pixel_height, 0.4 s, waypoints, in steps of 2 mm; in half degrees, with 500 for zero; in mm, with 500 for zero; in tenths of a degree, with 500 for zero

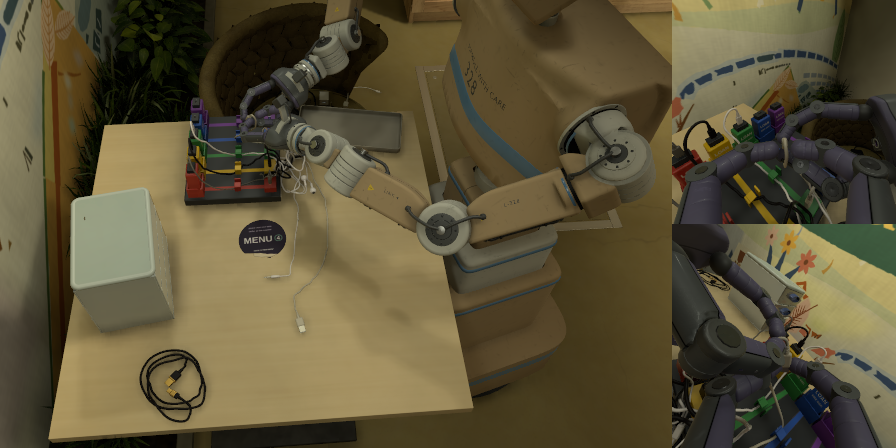R -173 984 957, -73 20 -65, -65 -50 57, 4, tips 0 -9 145, 0 11 145. L -167 966 946, -69 30 65, 68 -2 73, 10, tips 0 14 129, 0 -12 129. Base. Camera 1124, 1 82 57, 100 -1 0

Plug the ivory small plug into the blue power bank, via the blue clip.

R249119070500500500496t500536474i500451458 L246115077500500500505t500502501i500497502 B500500500
